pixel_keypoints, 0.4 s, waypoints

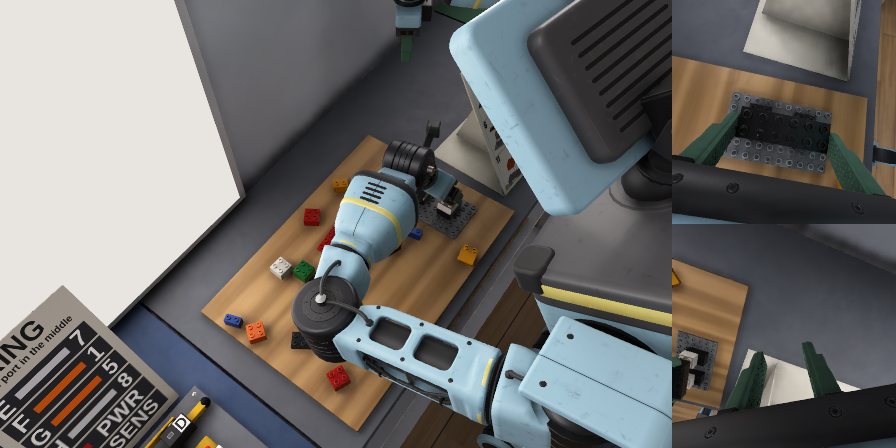R 148 -369 1202, 6 55 83, 9 -83 55, 41. L 200 -77 1153, 38 12 92, 78 49 -39, 95. Base. Camera 1741, -6 -55 -83

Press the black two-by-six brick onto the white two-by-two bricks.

R572162500 L582429507619465508576428504 B500500500
